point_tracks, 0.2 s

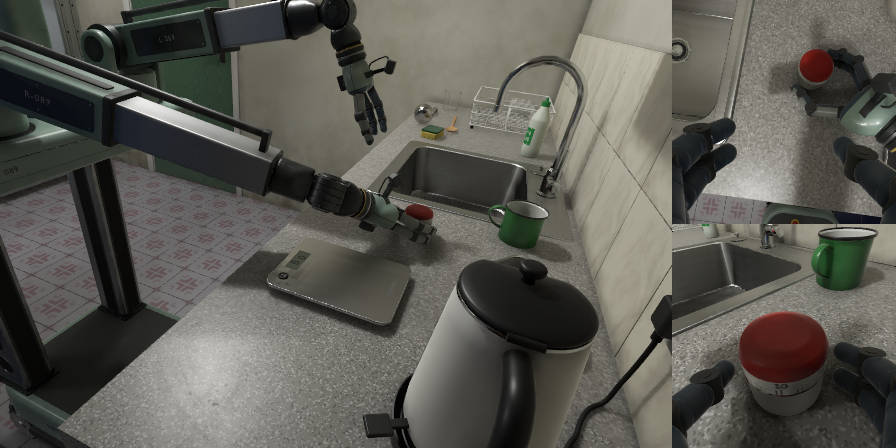R 170 -2 857, 77 22 60, 46 47 -75, 79, tips 0 -49 146, 12 47 147, -12 47 147. L 82 -201 857, 32 88 34, -29 44 -85, 78, tips 0 48 145, 12 -47 147, -12 -47 147. Camera 1342, 9 -87 -49
0: (374.1, 208.6, 0.785)
1: (399.7, 211.6, 0.895)
2: (427.3, 233.1, 0.820)
3: (0.000, -0.049, 0.146)
4: (0.012, 0.047, 0.147)
5: (-0.012, 0.047, 0.147)
10: (356.3, 75.1, 0.816)
11: (367.8, 136.3, 0.815)
12: (377.3, 125.7, 0.898)
13: (0.000, 0.048, 0.145)
14: (0.012, -0.047, 0.147)
15: (-0.012, -0.047, 0.147)

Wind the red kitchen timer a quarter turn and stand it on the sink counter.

0: (375.4, 209.2, 0.788)
1: (400.6, 212.1, 0.898)
2: (428.4, 233.7, 0.823)
4: (0.012, 0.048, 0.147)
5: (-0.012, 0.048, 0.147)
10: (356.2, 75.0, 0.816)
11: (367.7, 136.3, 0.815)
12: (377.3, 125.6, 0.899)
